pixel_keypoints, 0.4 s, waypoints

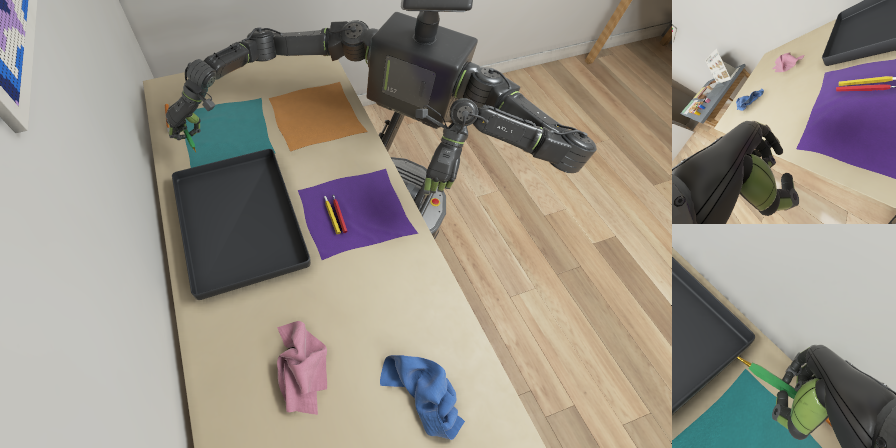R -477 -280 1312, -1 52 85, -88 39 -25, 4, tips 17 33 106, 18 59 108, 6 45 64, -10 41 58, -22 41 52. L 268 -108 1158, -1 52 85, 40 -78 48, 17, tips 17 -24 106, 17 -69 108, 7 -44 74, -10 -40 66, -22 -39 59. Base. Camera 1835, 0 -52 -85

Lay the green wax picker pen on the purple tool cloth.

R386344476398386477394387479t500503499i500496498m500500500r500500500l500500500 L602401500594437498591447502t500499500i500499500m500500499r500500500l500500499 B500500500
